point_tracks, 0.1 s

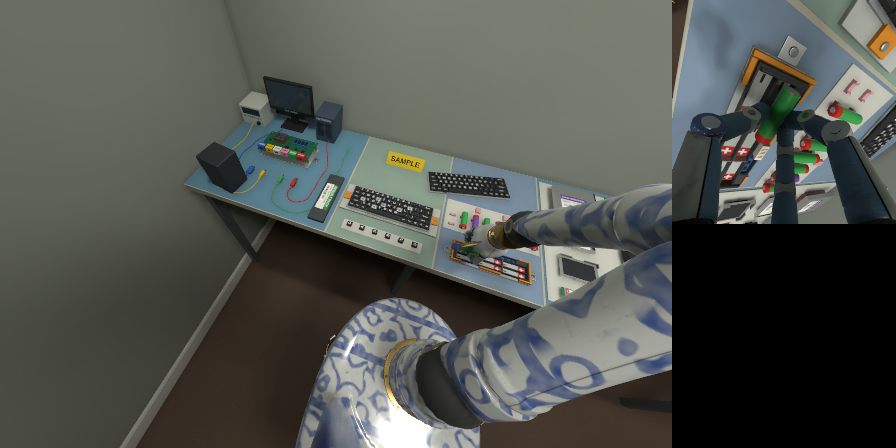R 413 67 721, 12 23 97, 34 -92 17, 10, tips 0 -24 147, 6 5 146, -6 5 147. Camera 691, 0 -53 -85
0: (492.4, 238.7, 0.605)
1: (470.6, 249.9, 0.719)
2: (473.0, 240.5, 0.724)
3: (0.000, -0.024, 0.147)
4: (0.006, 0.005, 0.146)
5: (-0.006, 0.005, 0.147)

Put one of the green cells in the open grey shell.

0: (492.0, 238.9, 0.606)
1: (470.7, 248.5, 0.721)
2: (472.4, 242.2, 0.724)
3: (0.000, -0.013, 0.143)
4: (-0.004, -0.003, 0.140)
5: (0.005, -0.004, 0.140)
